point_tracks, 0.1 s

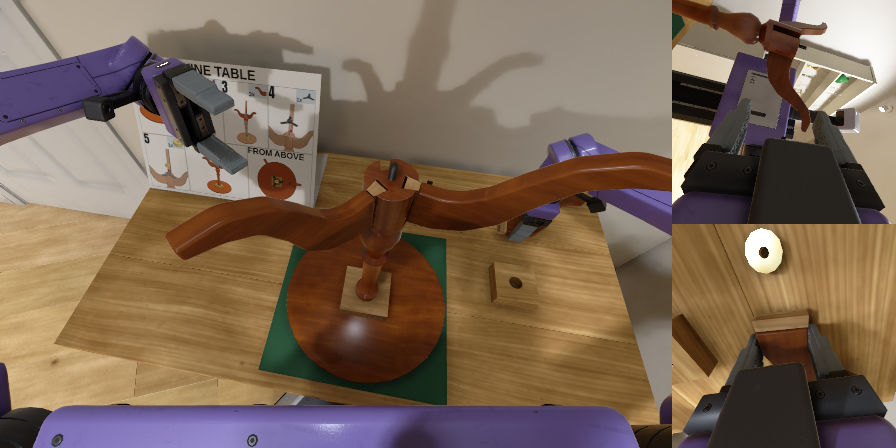R 410 1 731, 0 53 85, 26 -82 51, 57. L -135 -108 395, 75 55 -36, 5 -60 -80, 80. Base. Head 0 58. Camera 639, 0 -53 -85
0: (544.1, 190.9, 0.629)
1: (515.6, 237.6, 0.711)
2: (514.6, 210.0, 0.750)
10: (170.4, 95.7, 0.439)
11: (215.5, 98.0, 0.355)
12: (233.9, 165.1, 0.435)
base: (0.000, 0.000, 0.000)
head: (0.001, 1.011)

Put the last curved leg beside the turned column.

0: (553.3, 178.9, 0.599)
1: (519.5, 227.2, 0.683)
2: (518.1, 202.7, 0.718)
10: (170.1, 95.7, 0.439)
11: (215.2, 98.1, 0.355)
12: (233.7, 165.2, 0.435)
